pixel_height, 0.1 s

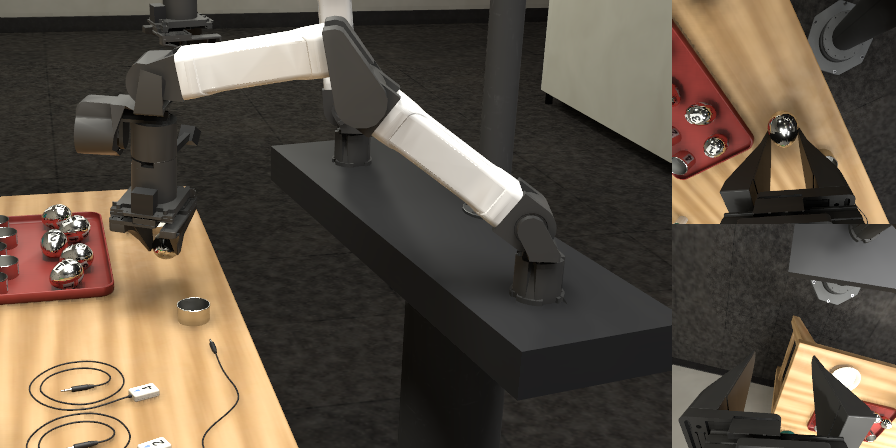R -211 429 1900, 1 100 2, 42 1 -91, 75. L -214 557 1394, -4 100 8, 99 5 -16, 36. Camera 622, 1 35 94, 100 -3 0

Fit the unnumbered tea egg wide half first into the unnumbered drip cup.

L166239075485506501497
